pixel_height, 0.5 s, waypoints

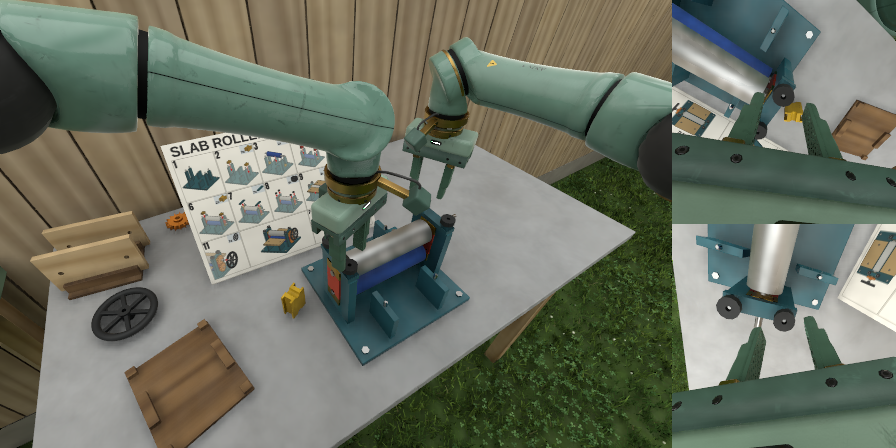R 178 358 488, 0 100 1, -85 -1 52, 44. L 21 359 320, 0 100 0, -63 1 -78, 44. Base. Head -6 43. Camera 563, 0 68 73, 100 0 0

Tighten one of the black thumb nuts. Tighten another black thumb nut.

R425189196500494500500 L349255195500486499500 B500500500
